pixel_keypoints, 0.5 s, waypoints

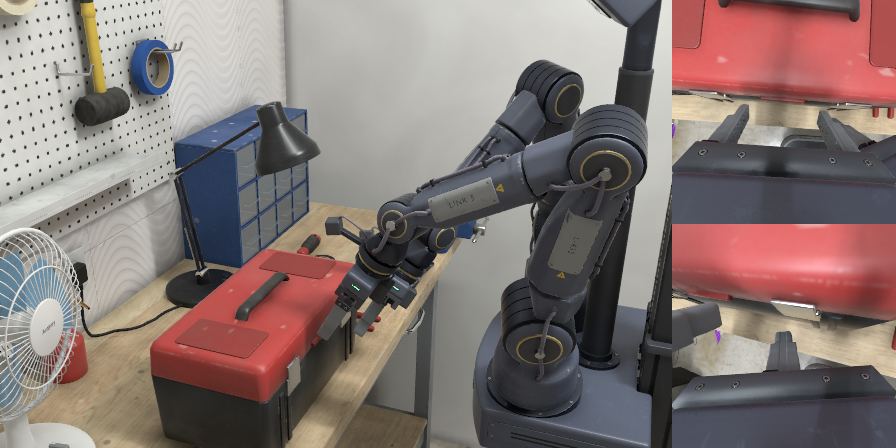R 45 188 1353, -56 82 15, 6 -13 99, 0. L 3 154 1245, -46 73 51, 38 -36 85, 89. Camera 789, -1 -92 -38

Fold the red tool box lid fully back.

R541625491504708489505701493 L524587516502640512479683518
